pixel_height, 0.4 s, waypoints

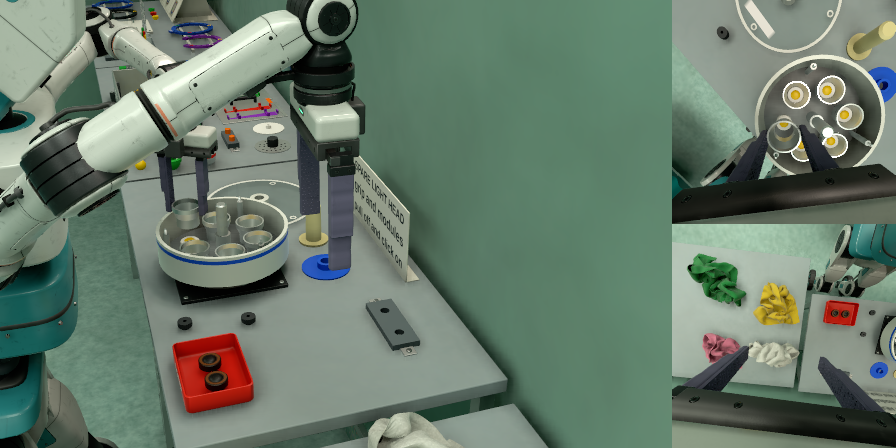R -14 463 855, 0 100 0, -27 0 96, 128. L -294 728 1443, -1 100 1, 98 1 -21, 57. Camera 866, 0 47 88, 100 0 0

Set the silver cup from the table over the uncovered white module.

R323229404 L186215117499500499496
